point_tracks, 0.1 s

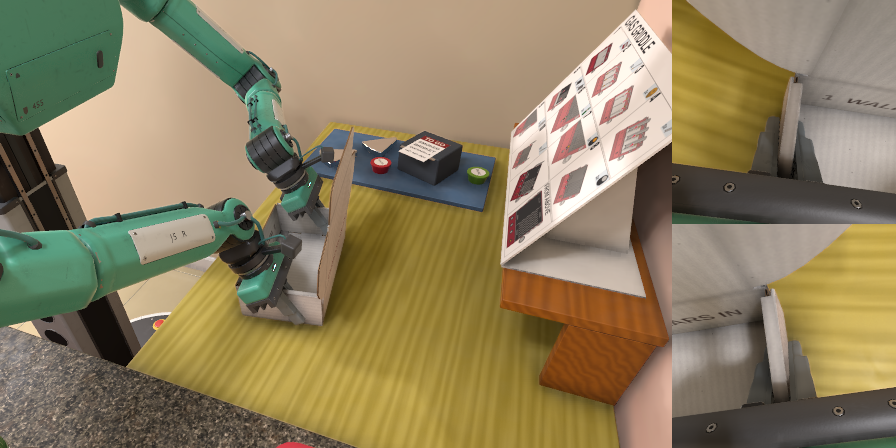R -65 155 771, 50 73 46, -17 61 -78, 9. L -16 4 952, 53 70 47, -19 64 -75, 10. Base. Camera 617, 0 -79 -61
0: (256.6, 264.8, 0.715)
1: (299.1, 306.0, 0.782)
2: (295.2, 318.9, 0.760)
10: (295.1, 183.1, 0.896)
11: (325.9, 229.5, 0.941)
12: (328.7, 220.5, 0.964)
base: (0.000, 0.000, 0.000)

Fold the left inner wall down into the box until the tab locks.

0: (255.9, 265.6, 0.716)
1: (299.2, 307.0, 0.781)
2: (295.7, 318.7, 0.761)
10: (296.4, 187.2, 0.907)
11: (326.6, 233.4, 0.950)
12: (329.0, 225.4, 0.972)
